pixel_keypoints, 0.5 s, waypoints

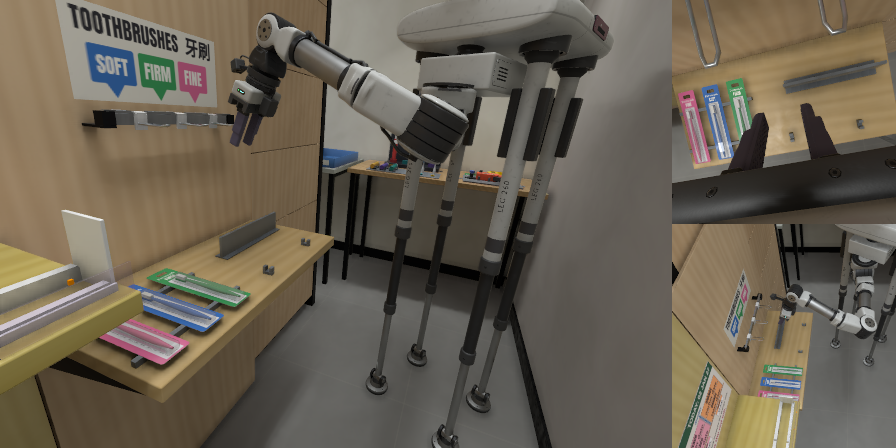R -212 -191 714, -44 79 43, 37 -27 89, 36. Base. Camera 1120, 7 -94 -33

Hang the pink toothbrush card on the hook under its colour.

R380379313343471292376459349 B500500500
